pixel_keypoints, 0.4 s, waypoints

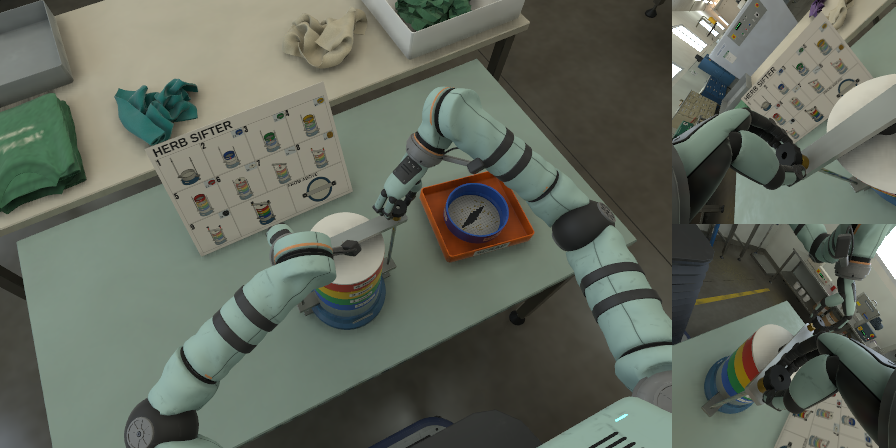R 112 -30 854, 3 47 88, -82 51 -24, 27, tips 12 19 104, 18 60 105, 4 58 105. L -80 56 816, 3 47 88, 57 72 -40, 27, tips 14 -20 104, 18 -59 105, 3 -60 105. Base. Camera 1062, -3 -46 -89

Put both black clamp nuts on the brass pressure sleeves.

R567420502570475494551475510t503524493i499483495m500493498 L444500503453560505454535500t501476492i499515496m501508498 B499501500
